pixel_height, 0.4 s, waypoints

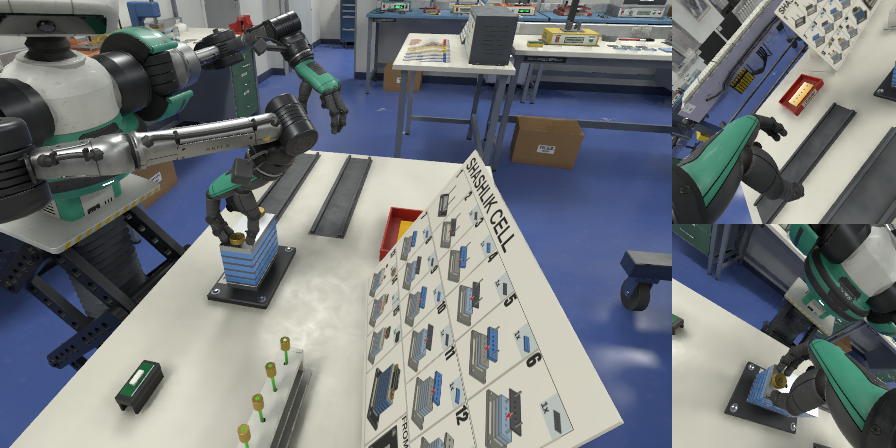R -163 375 546, 0 100 1, -94 0 35, 29, tips 15 25 125, 24 69 126, 6 69 126, -10 40 66, -21 39 59. L -38 314 912, 0 100 0, -84 0 55, 77, tips 15 -1 124, 24 -93 125, 7 -93 126, -10 -40 66, -22 -39 59. Base. Camera 496, 0 54 84, 100 0 0

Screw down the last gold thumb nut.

R237234120499501500498t500502500i500498500m500498500r500500500l500500500 L319123182500500500501t500501500i500500500m500500500r500500499l500500500 B500500500
